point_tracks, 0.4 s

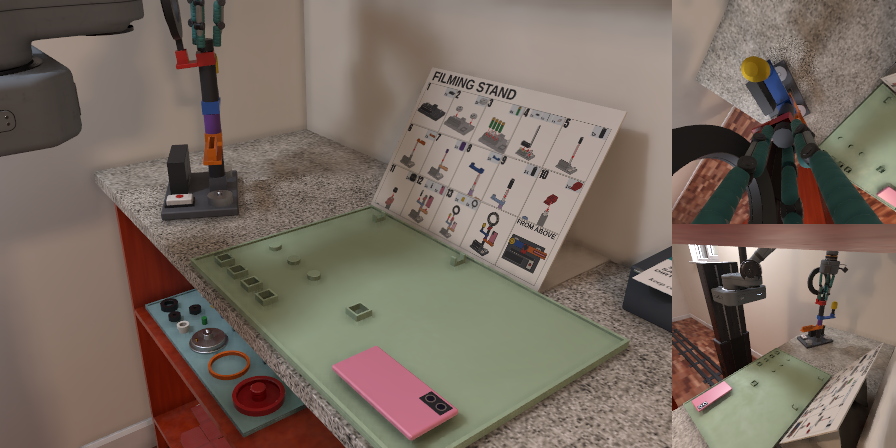R -251 -353 1169, -7 92 39, 92 -10 39, 31. Camera 1386, -1 -90 -43
0: (202.7, -29.9, 1.123)
1: (190.5, 37.7, 1.160)
2: (216.9, 38.2, 1.179)

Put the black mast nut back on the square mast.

0: (203.4, -28.4, 1.119)
1: (192.2, 37.9, 1.171)
2: (215.5, 40.3, 1.169)
